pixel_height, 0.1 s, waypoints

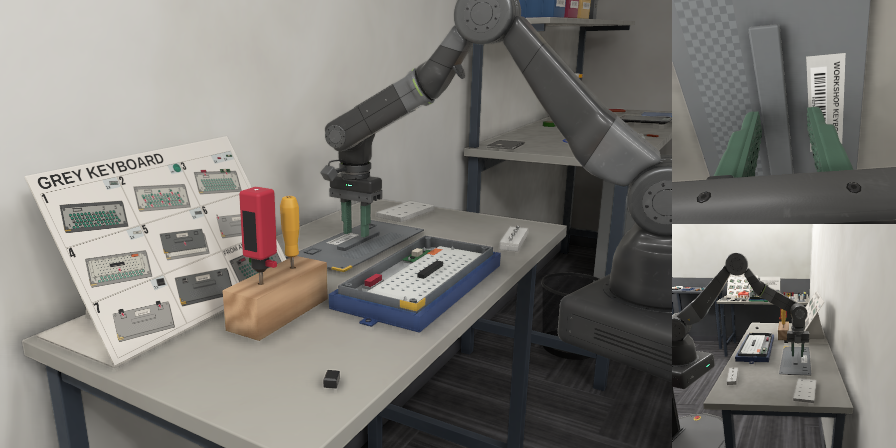R 36 412 1347, 0 100 0, -81 0 59, 36. Base. Camera 448, -1 28 96, 100 2 0

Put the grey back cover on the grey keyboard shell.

R357231032500499500500 B500501500
